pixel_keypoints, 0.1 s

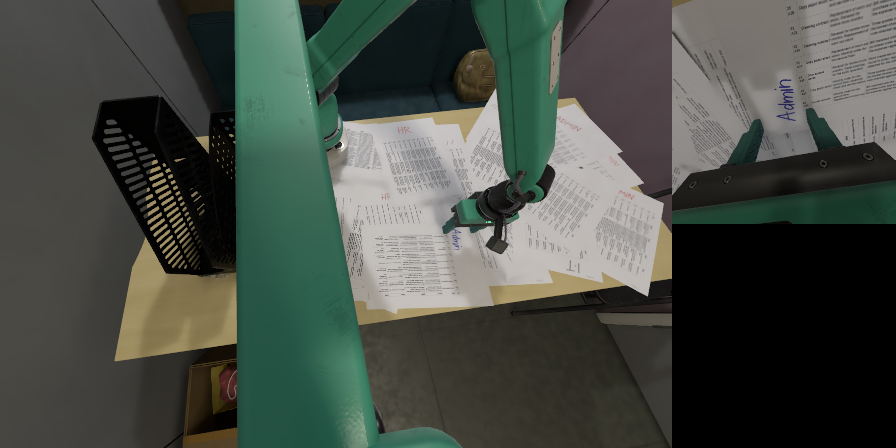R 317 11 575, 0 36 93, -100 3 -1, 60. Camera 560, 0 -36 -93

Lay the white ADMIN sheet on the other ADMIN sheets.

R650477514
